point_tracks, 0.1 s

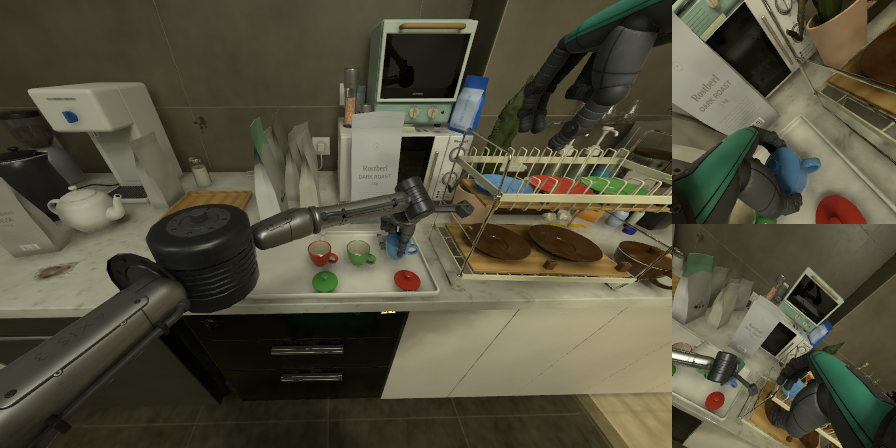R 249 -112 265, -1 70 72, 0 -72 70, 30, tips 15 24 124, 23 69 125, 7 69 125, -10 40 66, -21 39 60. L 168 53 600, 0 81 59, -11 58 -80, 53, tips 15 -12 124, 24 -79 125, 6 -80 125, -9 -41 57, -21 -40 52. Base. Head 0 30. Camera 468, 0 -81 -59
0: (647.7, -22.4, 0.179)
1: (560.6, 137.6, 0.247)
2: (532.7, 119.7, 0.282)
3: (0.015, 0.024, 0.124)
4: (0.023, 0.069, 0.125)
5: (0.007, 0.069, 0.125)
6: (-0.010, 0.040, 0.066)
7: (-0.021, 0.039, 0.060)
10: (405.7, 204.2, 0.530)
11: (399.2, 252.0, 0.571)
12: (396.0, 234.1, 0.630)
13: (0.015, -0.012, 0.124)
14: (0.024, -0.079, 0.125)
15: (0.006, -0.080, 0.125)
16: (-0.009, -0.041, 0.057)
17: (-0.021, -0.040, 0.052)
base: (0.000, 0.000, 0.000)
head: (0.001, 0.519)

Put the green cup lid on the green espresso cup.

0: (648.6, -23.4, 0.178)
1: (561.0, 137.3, 0.247)
2: (532.9, 119.4, 0.282)
10: (408.5, 184.2, 0.498)
11: (401.0, 234.5, 0.545)
12: (398.2, 220.7, 0.592)
13: (0.016, -0.034, 0.121)
14: (0.023, -0.067, 0.123)
15: (0.006, -0.068, 0.122)
16: (-0.010, -0.042, 0.056)
17: (-0.021, -0.041, 0.051)
head: (0.002, 0.521)
